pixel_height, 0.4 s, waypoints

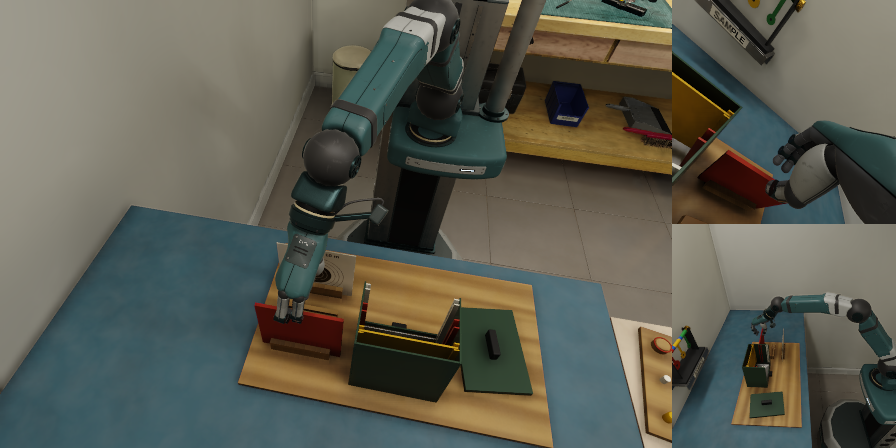R -40 583 334, -8 100 3, -38 -1 -92, 21, tips 15 29 124, 24 65 126, 6 65 125. Base. Camera 757, 2 76 65, 100 -3 0

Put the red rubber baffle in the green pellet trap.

R298313139500500500501t500500500i500500500m500500500 B500500500
